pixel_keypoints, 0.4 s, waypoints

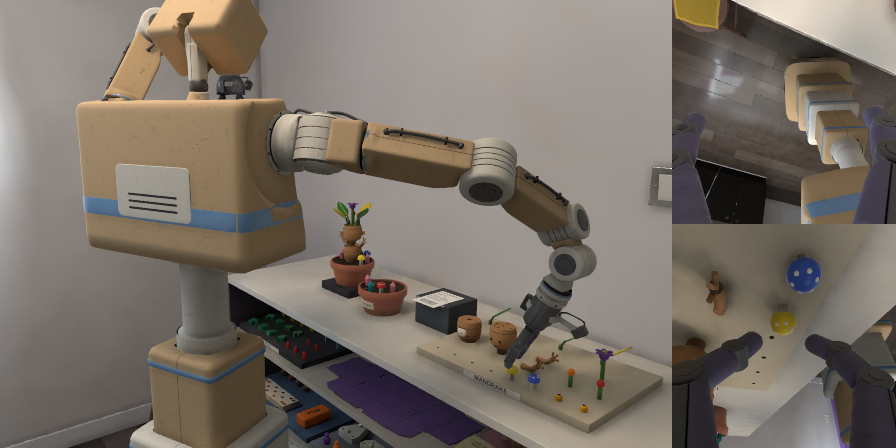R 361 269 1137, -32 85 43, -61 16 -78, 35, tips 0 -26 146, 0 25 147. L -292 -265 1583, 0 98 20, 87 10 -49, 126, tips 0 75 146, 0 -74 147. Base. Camera 565, -1 -98 -20

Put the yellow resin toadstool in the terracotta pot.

R702644506680704508669720504t500501500i500500500 L394293500 B500500500
